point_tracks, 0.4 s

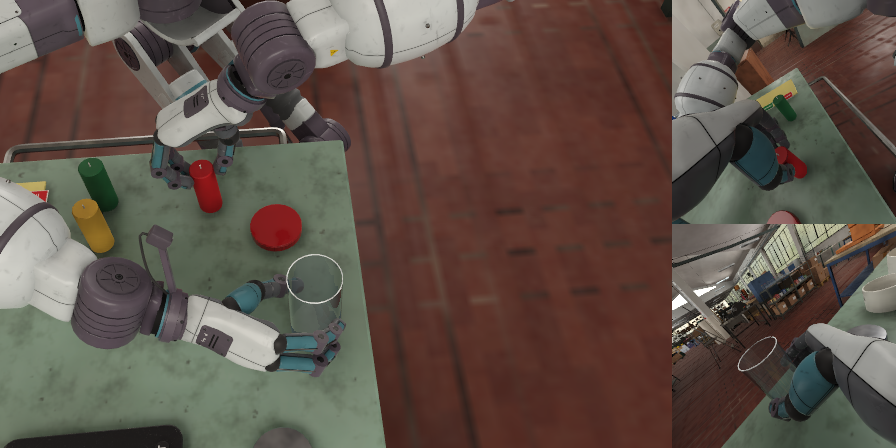R -33 113 878, 68 -18 71, 62 65 -43, 63, tips 22 16 153, 30 100 155, 6 100 154. L -195 -82 970, -1 56 83, 98 -18 13, 28, tips 22 -35 152, 30 -82 154, 6 -83 154. Camera 845, 1 -56 -83
0: (238.5, 335.8, 0.793)
1: (291.4, 286.6, 0.896)
2: (329.4, 331.2, 0.860)
3: (0.022, 0.016, 0.153)
4: (0.030, 0.100, 0.155)
5: (0.006, 0.100, 0.154)
10: (187.3, 109.2, 0.871)
11: (217.8, 164.0, 0.973)
12: (185.0, 169.5, 0.967)
13: (0.022, -0.035, 0.152)
14: (0.030, -0.082, 0.154)
15: (0.006, -0.083, 0.154)

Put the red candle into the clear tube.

0: (238.4, 335.7, 0.793)
1: (294.6, 290.4, 0.893)
2: (325.7, 327.0, 0.863)
3: (0.023, 0.038, 0.150)
4: (0.030, 0.086, 0.153)
5: (0.006, 0.091, 0.153)
10: (185.8, 103.1, 0.861)
11: (211.6, 159.9, 0.963)
12: (188.9, 163.7, 0.959)
13: (0.023, -0.043, 0.151)
14: (0.030, -0.076, 0.153)
15: (0.006, -0.079, 0.153)
